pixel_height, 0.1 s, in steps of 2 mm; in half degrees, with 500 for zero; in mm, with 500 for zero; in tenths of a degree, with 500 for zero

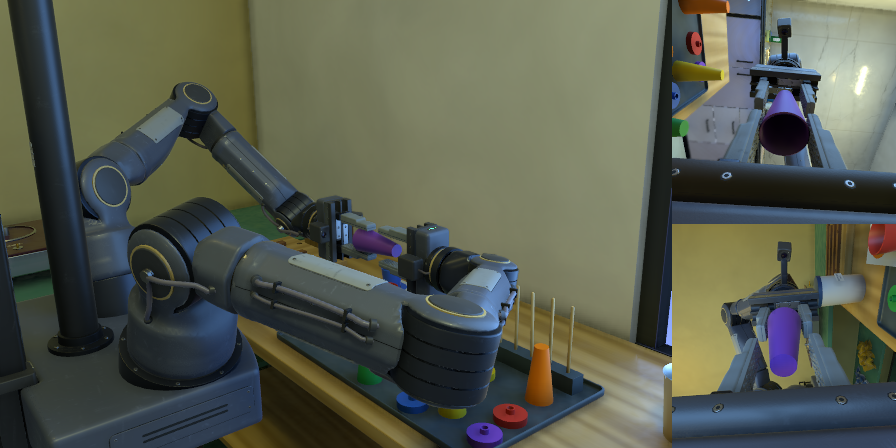R 72 356 1073, -59 0 81, 0 100 0, 47. L 41 357 1116, 58 0 -81, 0 -100 0, 42. Base. Camera 1380, -1 28 96, 100 4 0

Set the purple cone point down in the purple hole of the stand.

R387247512500500500506 L366240512500500500496 B500500500
